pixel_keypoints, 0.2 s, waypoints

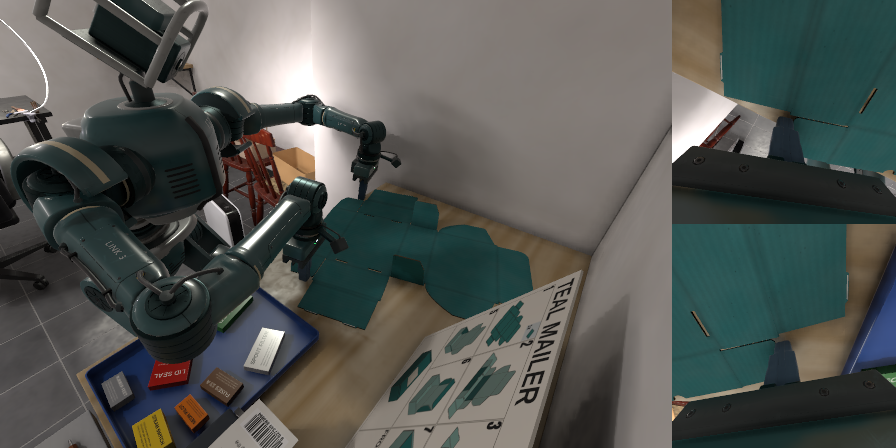R -72 115 715, -9 81 58, -39 51 -77, 0. L 84 -92 1021, -10 81 58, -39 51 -77, 0. Base. Camera 512, 1 -83 -56

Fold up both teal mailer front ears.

R469510501471568505466578498 L530405499523459495526453503 B500500500
